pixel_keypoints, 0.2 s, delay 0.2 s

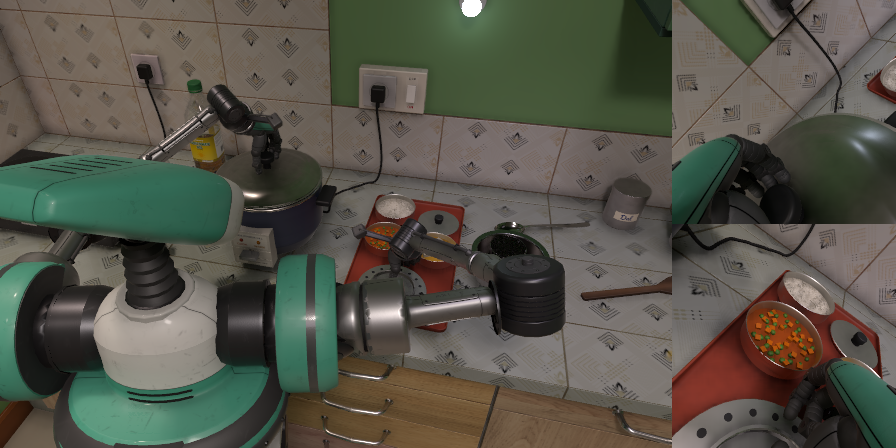R 139 113 1220, -8 77 63, 25 -60 76, 10, tips 17 29 106, 18 65 108, 6 43 74, -10 40 66, -21 39 60. L -165 -150 1222, 0 76 65, -41 59 -70, 58, tips 15 -10 124, 21 -83 126, 4 -83 125, -12 -84 122, -28 -86 110. Base. Camera 879, -2 -78 -63

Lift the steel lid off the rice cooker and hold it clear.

R565517506556578508557569503t500500500i500500500m500500501r500500500l500500500 L426338500421418497439392502t500500500i500500500m500500500r500500500l500500500 B500500500
